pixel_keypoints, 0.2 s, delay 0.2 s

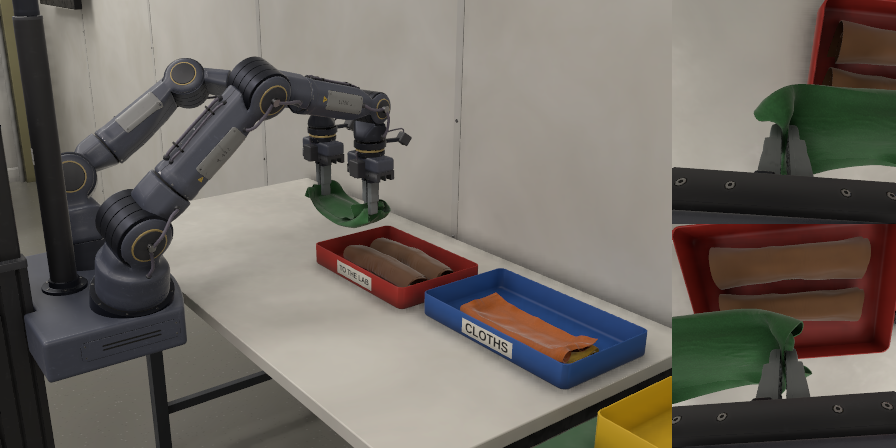R 76 -36 1747, 3 94 33, 55 26 -79, 4. L -28 -83 1895, 2 94 33, 56 26 -79, 5. Base. Camera 1504, -2 -94 -33

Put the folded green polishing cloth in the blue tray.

R533395500529472501538477498 L486373500491450499483445502 B500380500
